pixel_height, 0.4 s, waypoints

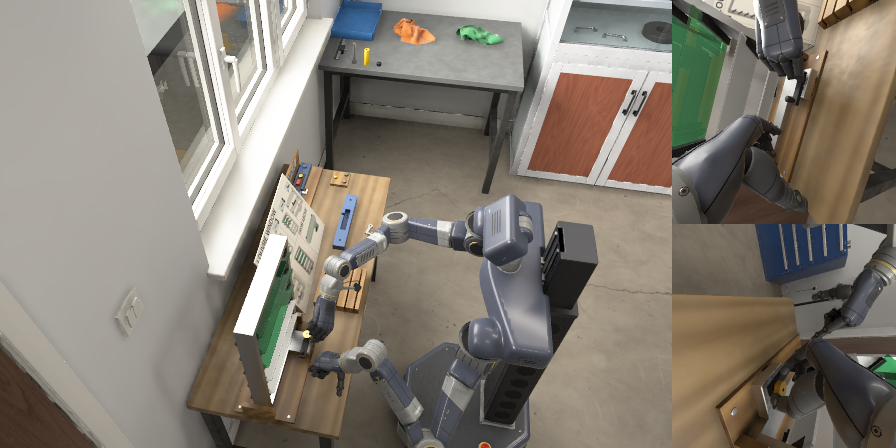R -88 1554 913, -57 82 -11, 21 1 -98, 19, tips 14 23 124, 15 69 126, 6 43 74, -10 41 66, -21 39 60. L -47 1520 734, -27 91 -30, 74 0 -67, 71, tips 15 12 123, 15 -104 124, 6 -44 74, -10 -40 66, -21 -39 60. Base. Camera 1617, -1 74 67, 100 1 0

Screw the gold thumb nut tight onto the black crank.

R307332062500463499493t501507500i500499500m500500499l500500500 L323380095500500500499t500500500i500498499m500500500r500500500l500500500 B500500500
